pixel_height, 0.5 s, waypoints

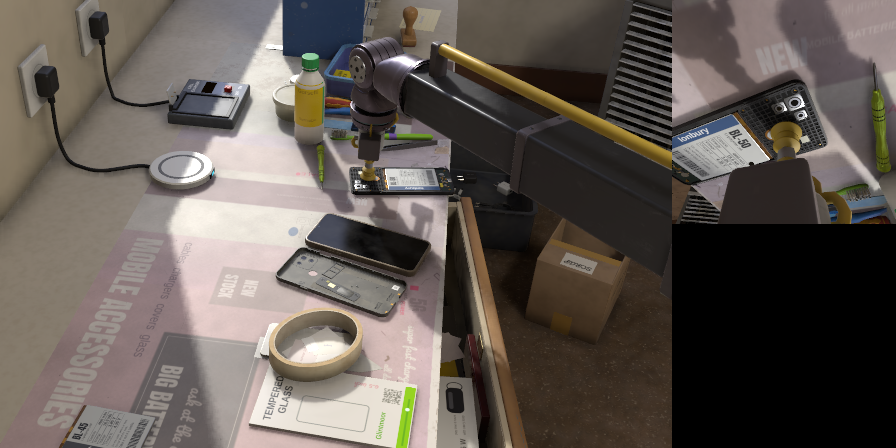R 75 721 1140, -1 100 2, -99 -1 12, 40. Camera 733, 2 58 81, 100 -3 0

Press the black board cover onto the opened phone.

R384150078545500531500
